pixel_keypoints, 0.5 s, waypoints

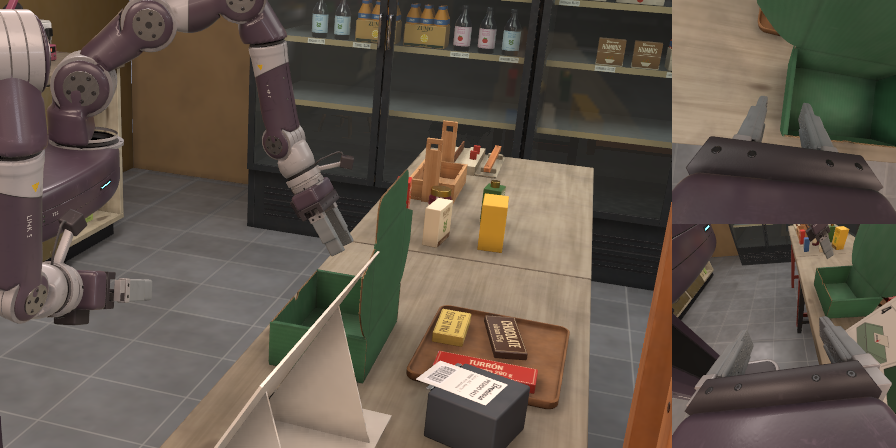R -318 91 1182, 25 7 96, 97 2 -26, 94. L 8 37 1594, 47 87 12, -32 29 -90, 46. Base. Camera 1510, 6 -94 -32

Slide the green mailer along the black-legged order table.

R228595500241592500312597500 L472462493499551493508534494
